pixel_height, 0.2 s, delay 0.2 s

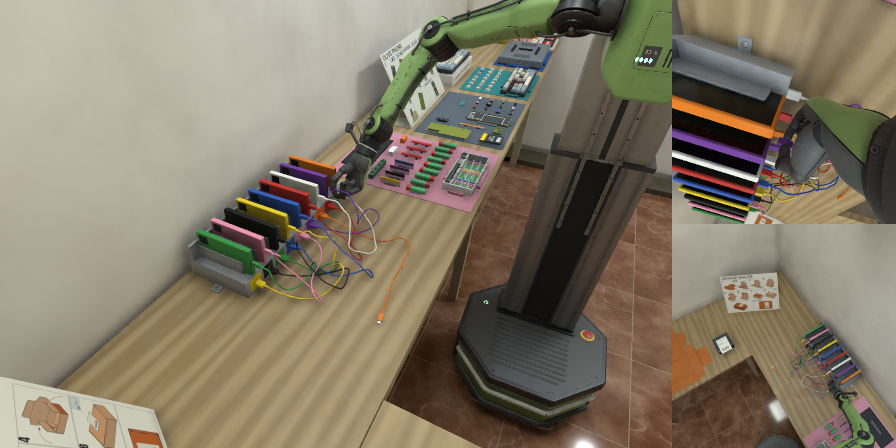R -30 699 1011, -72 18 -67, 15 98 10, 0, tips 17 37 106, 18 59 107, 6 45 63, -10 44 56. Base. Camera 789, -2 63 78, 100 2 0

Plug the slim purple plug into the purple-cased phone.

R329191090499500501501t501506497i501494497m500500500r500500500 B500500500
